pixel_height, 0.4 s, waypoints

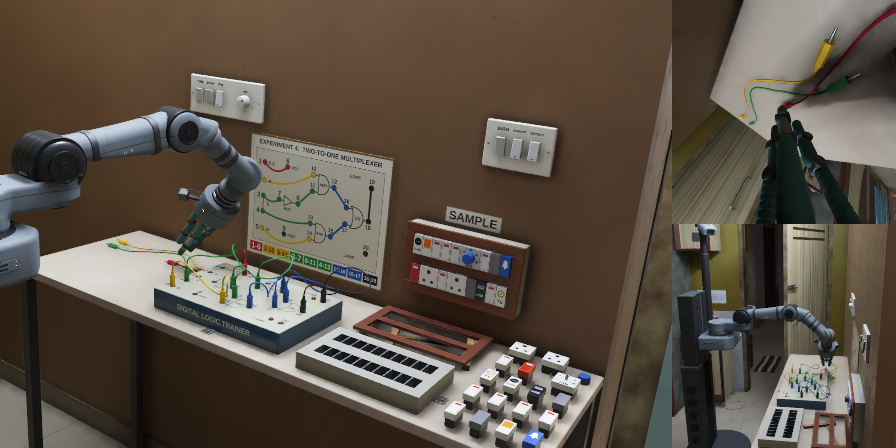R -349 618 1806, -53 77 35, 64 64 -43, 25. Base. Camera 682, 2 28 96, 100 -7 0

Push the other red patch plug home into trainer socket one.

R173253033495500492500 B500500500
